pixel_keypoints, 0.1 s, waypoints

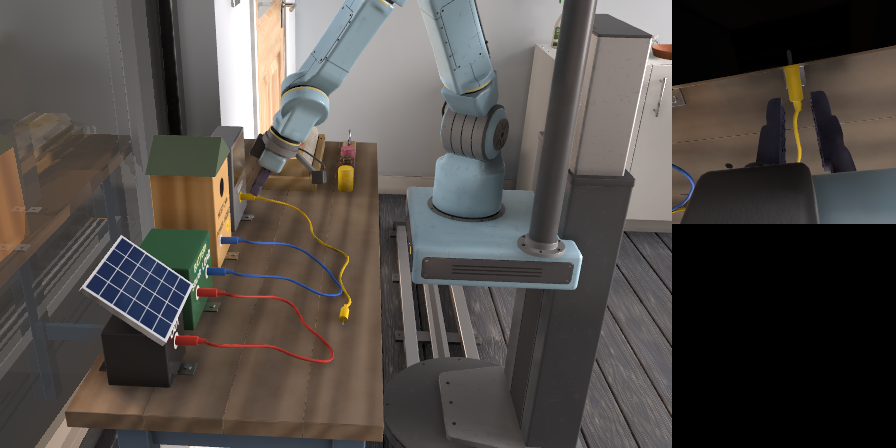R -148 -67 1279, -49 79 38, 3 -43 90, 21. Base. Camera 553, 2 -90 -43

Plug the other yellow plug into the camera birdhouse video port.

R464355475435446472435433472 B500499500
